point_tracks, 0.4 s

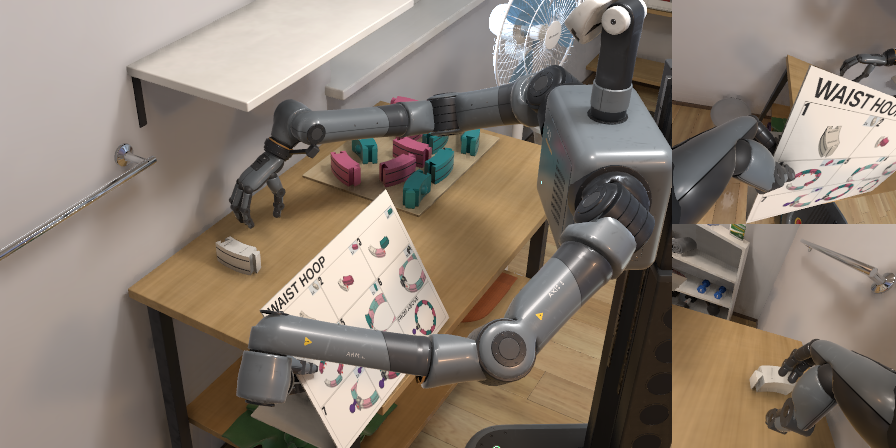R -159 -18 1962, 7 87 48, -88 28 -39, 49, tips 17 14 123, 27 79 125, 6 80 124, -16 80 121. L -50 242 1513, 68 9 73, 73 -18 -66, 0, tips 17 -39 124, 24 -52 125, 6 -53 124, -13 -53 121. Camera 1205, -2 -82 -57
0: (255.4, 164.6, 1.905)
1: (276.0, 210.4, 1.976)
2: (247.0, 219.3, 1.949)
3: (0.017, 0.014, 0.123)
4: (0.027, 0.079, 0.125)
5: (0.006, 0.080, 0.124)
6: (-0.016, 0.080, 0.121)
10: (251.5, 370.3, 1.425)
11: (309.3, 367.7, 1.506)
12: (300.8, 368.6, 1.519)
13: (0.017, -0.039, 0.124)
14: (0.024, -0.052, 0.125)
15: (0.006, -0.053, 0.124)
16: (-0.013, -0.053, 0.121)

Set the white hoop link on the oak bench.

0: (241.0, 173.6, 1.880)
1: (259.0, 215.9, 1.964)
2: (234.6, 229.2, 1.923)
3: (0.017, 0.013, 0.123)
4: (0.027, 0.080, 0.125)
6: (-0.016, 0.081, 0.121)
10: (251.4, 370.2, 1.425)
11: (309.3, 367.5, 1.506)
12: (300.8, 368.4, 1.519)
13: (0.024, -0.073, 0.106)
14: (0.022, -0.030, 0.115)
15: (0.006, -0.048, 0.122)
16: (-0.013, -0.047, 0.119)
